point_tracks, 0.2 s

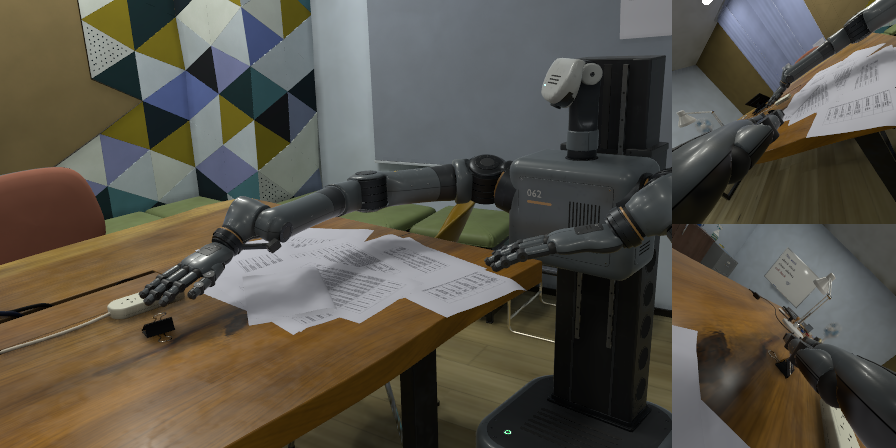R -269 166 1223, -22 97 5, -58 -9 -81, 28, tips 58 103 74, 33 143 96, 6 153 102, -22 144 97. L 347 104 1033, -24 90 37, 94 30 -14, 28, tips 57 -103 74, 33 -142 97, 6 -153 101, -22 -144 96. Camera 1258, -7 -96 -29
0: (207.7, 249.0, 1.217)
1: (203.6, 309.7, 1.242)
2: (184.6, 310.1, 1.203)
3: (0.058, 0.103, 0.074)
4: (0.033, 0.143, 0.096)
5: (0.006, 0.153, 0.102)
6: (-0.022, 0.144, 0.097)
10: (577.4, 220.5, 0.989)
11: (564.2, 292.1, 1.030)
12: (534.8, 282.6, 1.036)
13: (0.057, -0.103, 0.074)
14: (0.033, -0.142, 0.097)
15: (0.006, -0.153, 0.101)
16: (-0.022, -0.144, 0.096)

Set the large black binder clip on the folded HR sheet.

0: (207.6, 237.1, 1.222)
1: (203.3, 299.1, 1.239)
2: (182.9, 297.4, 1.204)
4: (0.033, 0.142, 0.096)
10: (577.4, 220.4, 0.989)
11: (564.0, 291.9, 1.030)
12: (535.0, 282.6, 1.036)
13: (0.058, -0.103, 0.074)
14: (0.033, -0.142, 0.096)
15: (0.006, -0.152, 0.102)
